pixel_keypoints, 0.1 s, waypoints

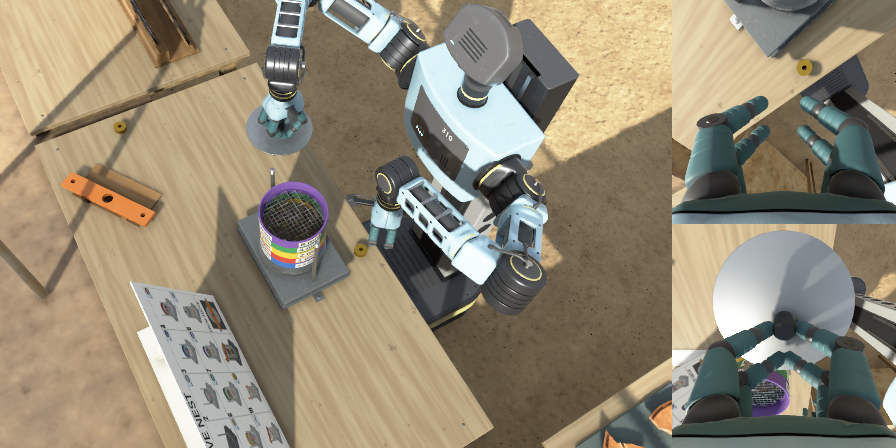R -121 -218 1453, -7 46 89, 87 -41 28, 17, tips 18 -16 130, 19 17 130, -19 5 126, -19 -5 126. L 102 22 1444, -9 53 84, 15 -83 54, 32, tips 19 24 131, 19 -24 131, -19 -24 131, -19 24 131. Base. Camera 1458, 8 -46 -88

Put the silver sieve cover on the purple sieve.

R453334452448386457457381454t500523488i500465479m500477485r500523485 L537485557525508553536537557t500500499i500500500m500500500r500500499 B500500500
